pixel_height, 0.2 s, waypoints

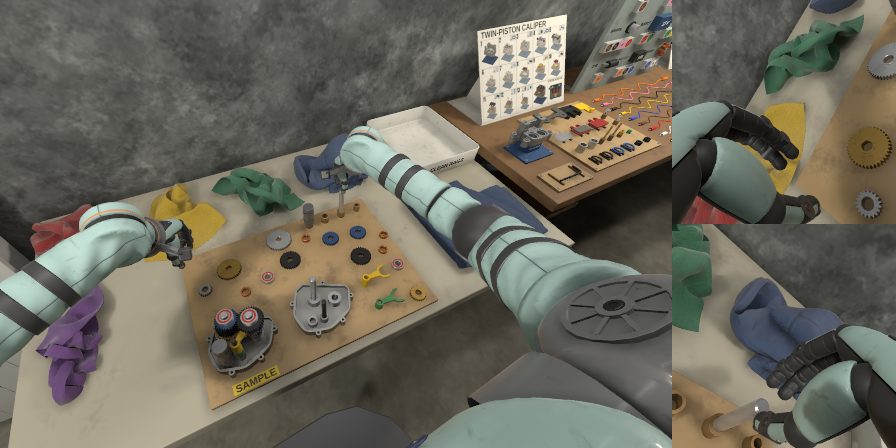R 23 567 633, 0 100 0, -23 0 97, 20, tips 12 23 104, 20 56 105, 5 56 105. L -293 527 382, 0 100 0, 9 0 -100, 33, tips 13 -17 104, 20 -62 106, 6 -62 105. Base. Camera 689, 1 75 66, 100 -1 0

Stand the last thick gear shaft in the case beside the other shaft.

R341191101500500500501t500500500i500500500 L182253161500500500501t500501500i500500500m500500500 B500500500
